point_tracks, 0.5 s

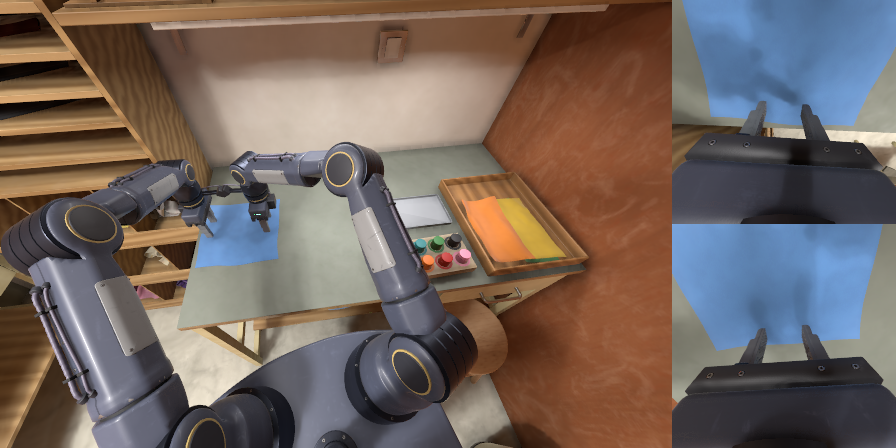R -226 -8 810, -1 60 80, -10 -80 60, 50. L -404 8 797, 0 60 80, 11 79 -60, 50. Base. Camera 674, 0 -60 -80
0: (257.1, 195.3, 0.714)
1: (265.3, 229.2, 0.789)
2: (266.6, 212.3, 0.831)
10: (192.8, 200.5, 0.701)
11: (207.7, 234.4, 0.776)
12: (211.9, 217.1, 0.818)
base: (0.000, 0.000, 0.000)

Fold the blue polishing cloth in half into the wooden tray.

0: (257.9, 198.9, 0.724)
1: (266.3, 232.0, 0.799)
2: (267.4, 215.2, 0.841)
10: (194.9, 204.1, 0.712)
11: (209.3, 237.3, 0.787)
12: (213.4, 220.0, 0.829)
